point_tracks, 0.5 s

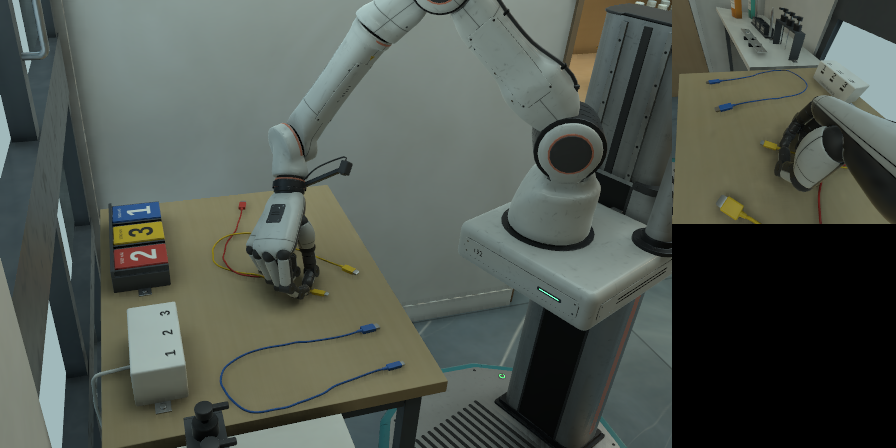R -58 132 1270, 28 88 39, -47 48 -74, 0, tips 24 57 154, 27 75 157, 9 61 97, -14 57 87, -30 57 78. Base. Camera 773, 4 -85 -52
0: (285.9, 237.2, 1.223)
1: (307.5, 288.6, 1.278)
2: (302.3, 294.3, 1.263)
3: (0.024, 0.057, 0.154)
4: (0.027, 0.075, 0.157)
5: (0.009, 0.061, 0.097)
6: (-0.014, 0.057, 0.087)
7: (-0.030, 0.057, 0.078)
base: (0.000, 0.000, 0.000)

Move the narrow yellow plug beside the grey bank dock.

0: (284.9, 232.8, 1.221)
1: (306.5, 284.6, 1.275)
2: (301.1, 290.3, 1.260)
3: (0.028, 0.076, 0.144)
4: (0.030, 0.056, 0.145)
5: (0.009, 0.062, 0.090)
6: (-0.014, 0.058, 0.081)
7: (-0.030, 0.059, 0.073)
